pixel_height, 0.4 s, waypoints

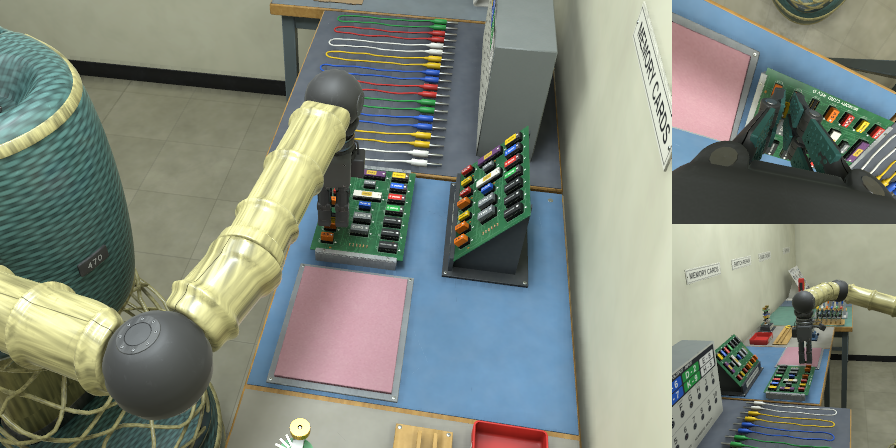R -4 836 893, -1 100 -1, 8 1 100, 10. Camera 911, 0 69 72, 100 0 0

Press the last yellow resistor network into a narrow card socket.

R333201061501509499490
